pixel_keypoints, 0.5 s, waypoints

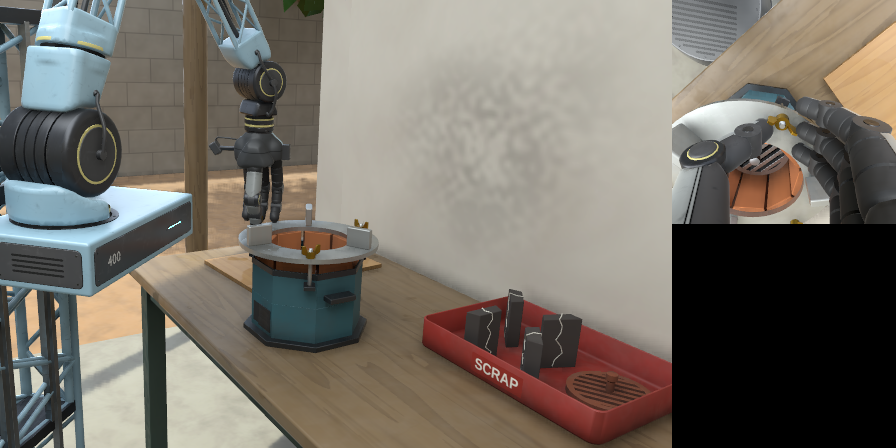R -164 -22 1411, -4 96 29, 10 -28 95, 25, tips 0 -25 176, 30 22 178, 0 24 179, -30 21 178. Base. Camera 576, 5 -96 -26

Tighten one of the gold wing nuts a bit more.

R418352485416441487418434483t500496499i500504500m500500499r500505500 B500500500
